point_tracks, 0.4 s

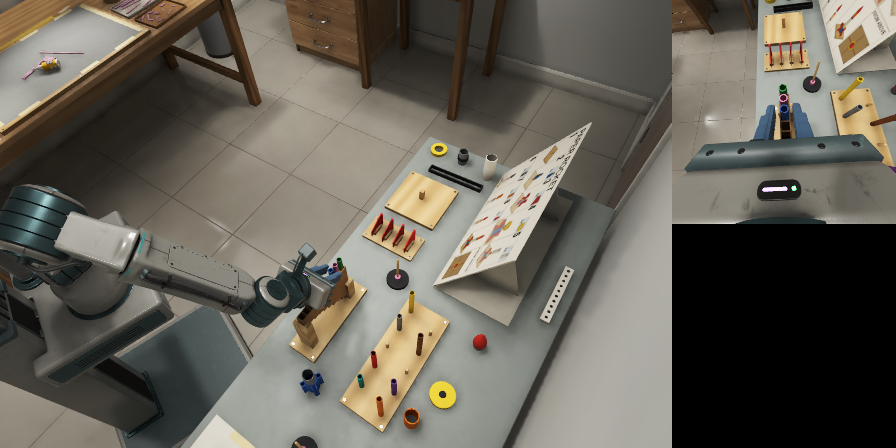R -13 107 978, 50 -13 86, 81 42 -41, 24. Base. Camera 1785, -11 -57 -81
0: (297.2, 286.2, 0.875)
1: (320.7, 267.8, 0.987)
2: (337.1, 277.3, 0.969)
base: (0.000, 0.000, 0.000)

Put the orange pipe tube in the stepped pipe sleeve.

0: (283.3, 292.6, 0.824)
1: (310.5, 272.7, 0.935)
2: (327.4, 283.2, 0.917)
